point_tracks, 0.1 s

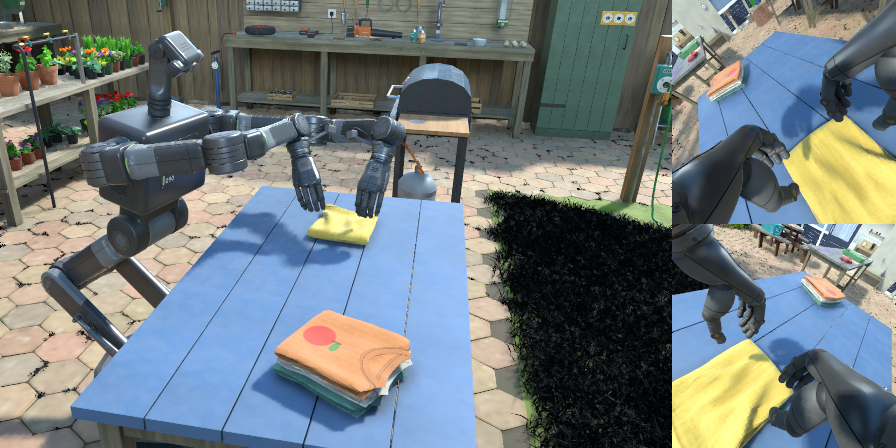R -48 -63 1607, 22 82 54, 16 51 -84, 36, tips 15 21 124, 21 72 125, 4 72 125, -12 72 121, -27 75 109. L 81 -45 1573, -6 82 57, 37 -51 78, 36, tips 15 -21 124, 21 -72 125, 4 -72 125, -12 -73 122, -28 -75 109. Base. Camera 708, 2 -91 -42
0: (308.2, 164.4, 1.543)
1: (317.0, 196.3, 1.631)
2: (319.6, 205.7, 1.584)
3: (0.015, 0.021, 0.124)
4: (0.021, 0.072, 0.125)
5: (0.004, 0.072, 0.125)
6: (-0.012, 0.072, 0.121)
7: (-0.027, 0.075, 0.109)
10: (368.0, 169.6, 1.505)
11: (367.1, 202.2, 1.595)
12: (360.5, 211.9, 1.552)
13: (0.015, -0.021, 0.124)
14: (0.021, -0.072, 0.125)
15: (0.004, -0.072, 0.125)
16: (-0.012, -0.073, 0.122)
17: (-0.028, -0.075, 0.109)
base: (0.000, 0.000, 0.000)

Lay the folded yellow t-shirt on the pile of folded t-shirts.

0: (306.3, 168.0, 1.525)
1: (315.1, 199.8, 1.614)
2: (317.7, 209.6, 1.567)
10: (366.1, 173.0, 1.489)
11: (365.1, 205.7, 1.579)
12: (358.7, 215.7, 1.536)
15: (0.004, -0.073, 0.125)
16: (-0.013, -0.073, 0.122)
